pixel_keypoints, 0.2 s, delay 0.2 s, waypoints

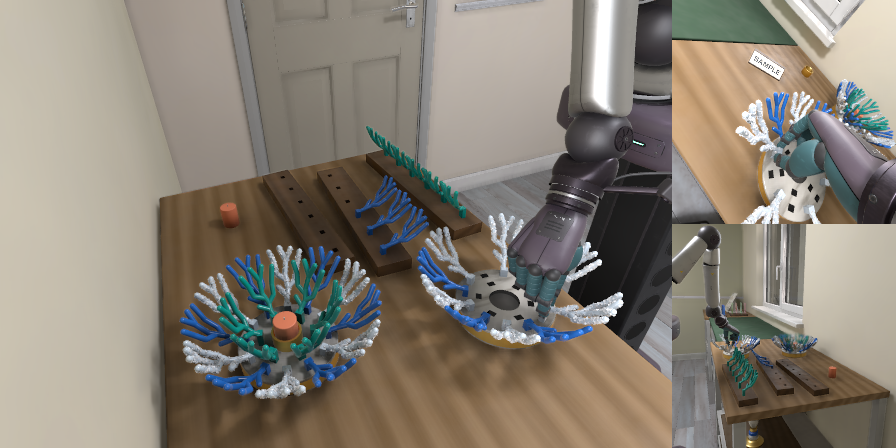R 295 113 604, 9 85 53, -72 42 -55, 0, tips 16 38 124, 19 58 125, 6 45 63, -10 42 56, -22 41 51. Base. Camera 508, -6 -82 -57

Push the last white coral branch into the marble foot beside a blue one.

R719532525708626524700640520t502524489i502476489m500499500r500500500l501500501 B499500500
